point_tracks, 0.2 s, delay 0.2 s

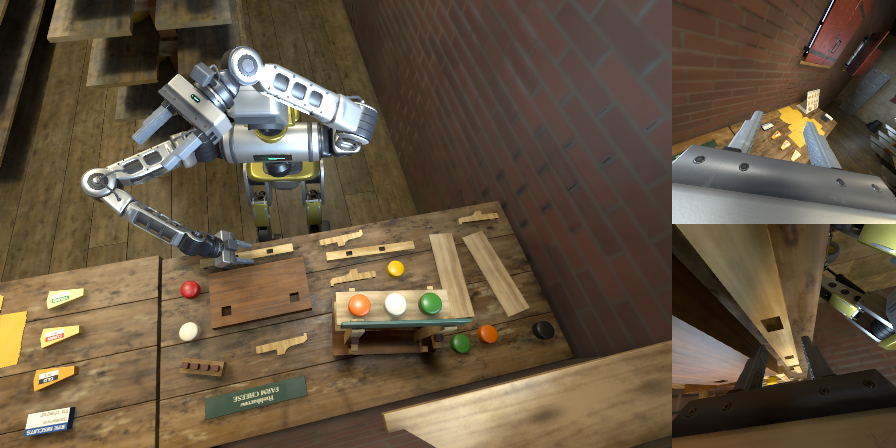R -304 103 1135, 60 22 77, -21 -88 42, 48. L -304 -126 551, -66 74 -14, -75 -66 8, 57. Base. Camera 1119, 4 -43 -90
0: (217.1, 247.2, 1.042)
1: (248.5, 261.9, 1.121)
2: (246.5, 243.9, 1.149)
10: (205.5, 99.7, 0.568)
11: (138.2, 133.6, 0.554)
12: (170.7, 163.2, 0.548)
base: (0.000, 0.000, 0.000)

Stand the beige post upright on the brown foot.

0: (224.5, 248.6, 1.064)
1: (254.8, 262.9, 1.142)
2: (252.7, 245.2, 1.170)
10: (205.6, 99.7, 0.568)
11: (138.2, 133.6, 0.554)
12: (170.7, 163.2, 0.548)
